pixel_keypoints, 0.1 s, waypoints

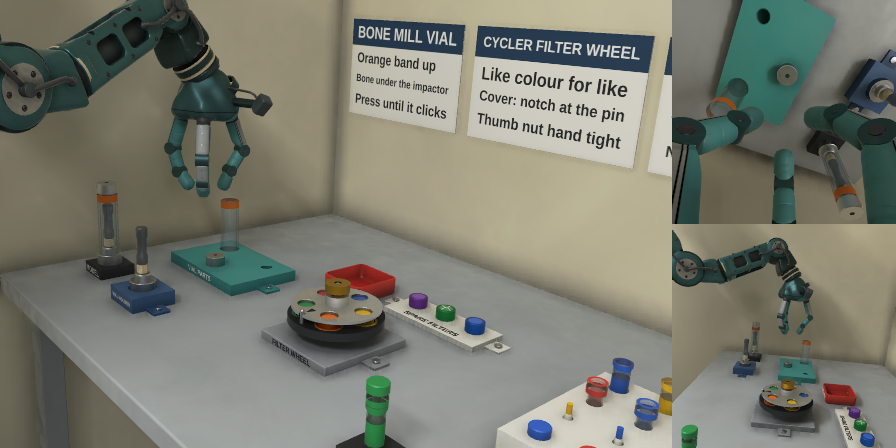R -189 -60 1042, -6 96 27, -81 11 -57, 39, tips 0 -28 152, 24 14 152, -24 14 152. Camera 1230, 5 -96 -28

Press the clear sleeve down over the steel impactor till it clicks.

R387310536402429534369433536t500501500i499500500m501500500
